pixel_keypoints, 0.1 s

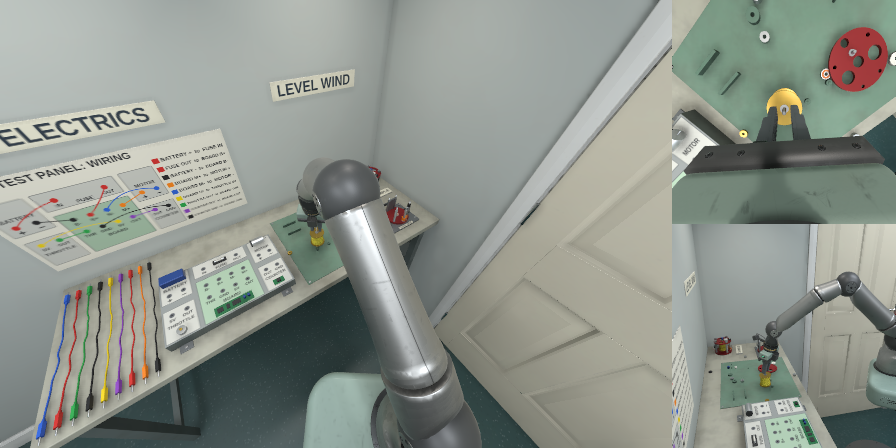R -77 15 867, 2 53 85, 100 7 -7, 18. Head 2 45. Camera 720, 0 -70 -71

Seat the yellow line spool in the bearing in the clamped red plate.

R476480508
